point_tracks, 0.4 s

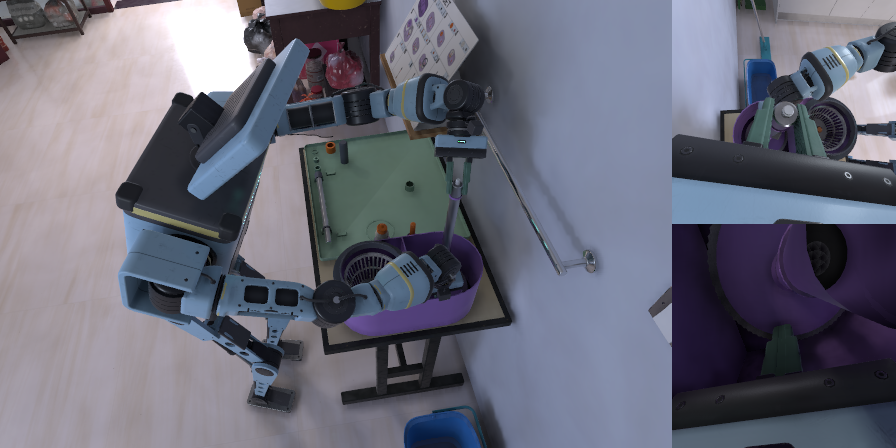R 295 209 1294, 15 53 83, 97 -22 -4, 0. L 279 -80 1044, -5 99 11, -99 -7 14, 24. Base. Camera 1959, -7 -63 -77
0: (439.5, 277.8, 1.194)
1: (434.4, 296.6, 1.295)
2: (441.3, 295.1, 1.294)
10: (460.0, 135.6, 1.032)
11: (446.1, 187.7, 1.048)
12: (465.6, 188.7, 1.041)
base: (0.000, 0.000, 0.000)

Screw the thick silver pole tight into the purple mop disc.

0: (439.2, 278.6, 1.197)
1: (433.9, 297.5, 1.297)
2: (440.9, 296.0, 1.296)
10: (463.6, 135.9, 1.031)
11: (444.0, 186.9, 1.050)
12: (468.0, 189.7, 1.039)
